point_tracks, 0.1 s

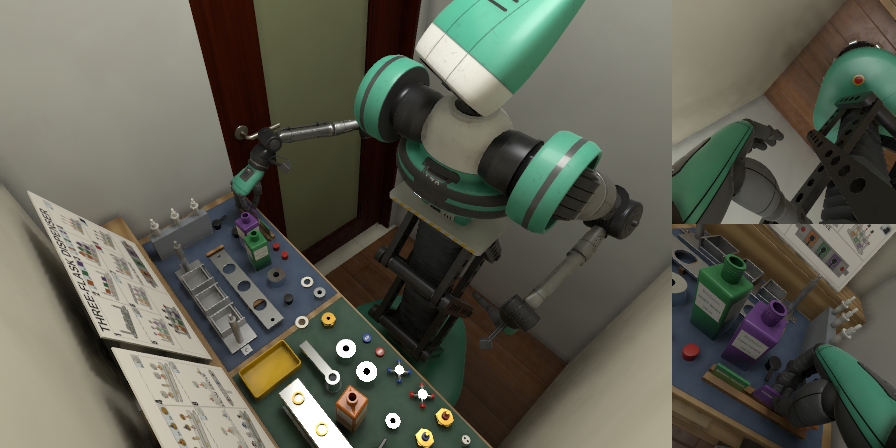R -257 -50 1268, 0 66 76, -76 49 -43, 0, tips 15 40 124, 24 53 125, 7 53 126, -10 40 61, -21 40 55. L 413 234 1136, -25 -23 94, -64 -69 -34, 96, tips 15 12 123, 21 -106 124, 4 -106 125, -13 -107 122, -28 -104 102. Base. Camera 1846, 0 -66 -76
0: (244.1, 177.4, 1.177)
1: (253.3, 205.0, 1.272)
2: (247.7, 208.1, 1.264)
3: (0.015, 0.040, 0.124)
4: (0.024, 0.053, 0.125)
5: (0.007, 0.053, 0.126)
6: (-0.010, 0.040, 0.061)
7: (-0.021, 0.040, 0.055)
10: (515.8, 329.4, 1.023)
11: (475.6, 295.4, 1.116)
12: (497.5, 321.8, 1.156)
13: (0.015, 0.012, 0.123)
14: (0.021, -0.106, 0.124)
15: (0.004, -0.106, 0.125)
16: (-0.013, -0.107, 0.122)
17: (-0.028, -0.104, 0.102)
base: (0.000, 0.000, 0.000)

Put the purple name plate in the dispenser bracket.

0: (241.5, 167.4, 1.143)
1: (250.4, 196.5, 1.238)
2: (244.6, 199.5, 1.229)
3: (0.017, 0.060, 0.116)
4: (0.022, 0.045, 0.121)
5: (0.006, 0.042, 0.120)
6: (-0.010, 0.041, 0.058)
7: (-0.021, 0.040, 0.053)
